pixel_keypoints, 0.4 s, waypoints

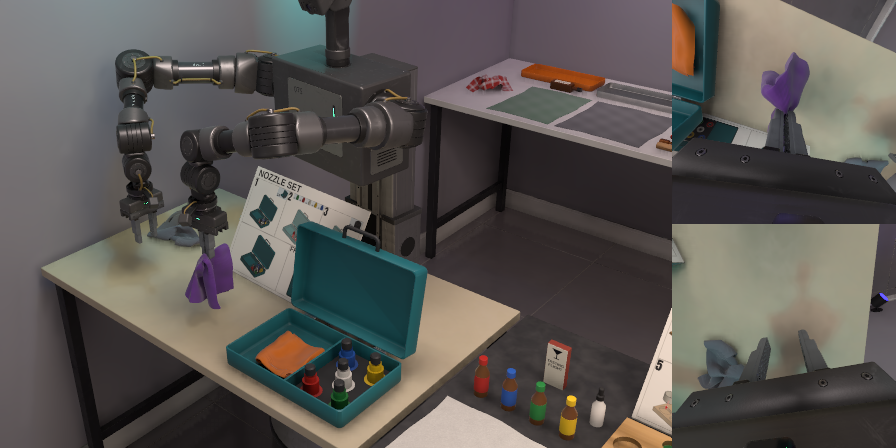R -521 30 2317, 1 88 47, -66 36 -66, 40. L -317 71 2098, 2 88 47, -81 -26 52, 4. Base. Camera 1230, -2 -88 -47

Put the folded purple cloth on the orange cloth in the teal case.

R305456500 L396476462394541461406543465 B500500500
